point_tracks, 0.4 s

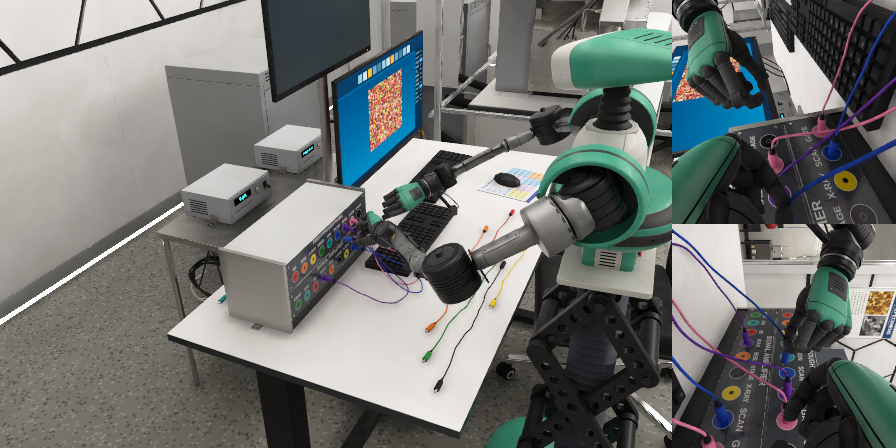R 143 -20 1865, -77 45 44, -39 20 -90, 8, tips 17 30 106, 18 64 108, 6 43 74, -10 40 66, -22 39 60. L 57 43 1753, -71 30 64, -42 54 -73, 0, tips 18 -40 107, 19 -52 108, 7 -45 63, -10 -43 56, -22 -42 51. Base. Camera 1031, -6 -88 -48
0: (416.4, 197.2, 1.812)
1: (384.4, 215.2, 1.878)
2: (381.3, 217.0, 1.852)
3: (0.017, 0.030, 0.106)
4: (0.018, 0.064, 0.108)
5: (0.006, 0.043, 0.074)
6: (-0.010, 0.040, 0.066)
7: (-0.022, 0.039, 0.060)
10: (388.0, 225.5, 1.677)
11: (353.9, 240.4, 1.746)
12: (356.8, 236.4, 1.760)
13: (0.018, -0.040, 0.107)
14: (0.019, -0.052, 0.108)
15: (0.007, -0.045, 0.063)
16: (-0.010, -0.043, 0.056)
17: (-0.022, -0.042, 0.051)
base: (0.000, 0.000, 0.000)

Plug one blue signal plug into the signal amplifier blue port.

0: (416.4, 197.2, 1.812)
1: (384.4, 215.2, 1.878)
2: (381.4, 217.0, 1.853)
3: (0.017, 0.031, 0.106)
5: (0.006, 0.044, 0.074)
10: (385.9, 222.1, 1.683)
11: (351.9, 237.0, 1.752)
12: (354.8, 233.1, 1.766)
13: (0.018, -0.048, 0.102)
14: (0.021, -0.043, 0.103)
17: (-0.022, -0.041, 0.051)
